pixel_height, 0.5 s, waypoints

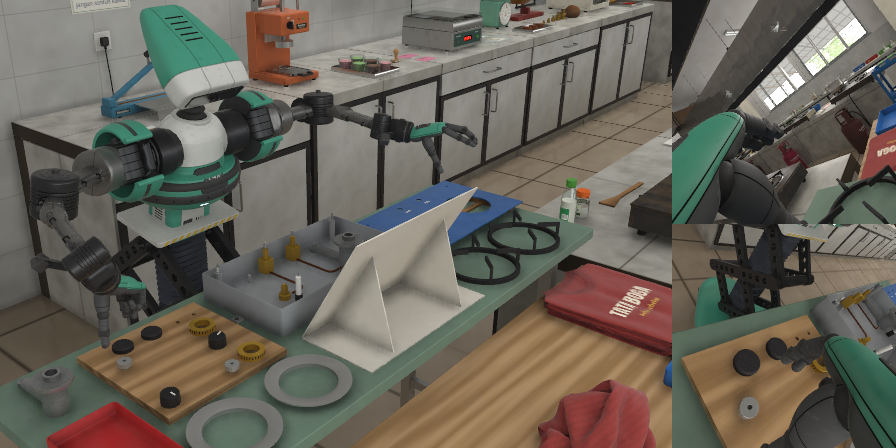R -420 756 1260, -1 100 0, 18 0 98, 92, tips 15 -7 124, 24 100 125, 7 100 125, -10 40 66, -22 39 60. L 320 650 1957, 68 71 -19, -68 71 18, 96, tips 15 12 123, 21 -106 124, 4 -106 125, -13 -107 122, -28 -104 102. Base. Camera 872, 0 40 92, 100 0 0

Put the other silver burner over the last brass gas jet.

R117326115500500500499i500500500m500500500r500500500l500500500 L455155223500500500500i500500500m500500500 B498388499
